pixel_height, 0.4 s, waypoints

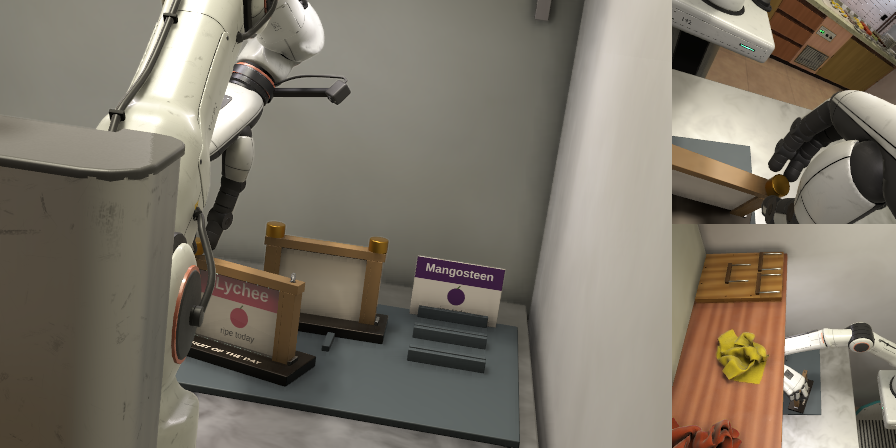R -126 412 1337, -5 100 -3, -62 -5 -78, 27, tips 21 42 176, 34 91 177, 9 91 177, -14 58 92, -31 56 83. Base. Camera 563, 3 27 96, 99 -12 0

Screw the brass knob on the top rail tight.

R194233154500425497501t500501500i500500500m500499500r500500501l501499502 B500500500
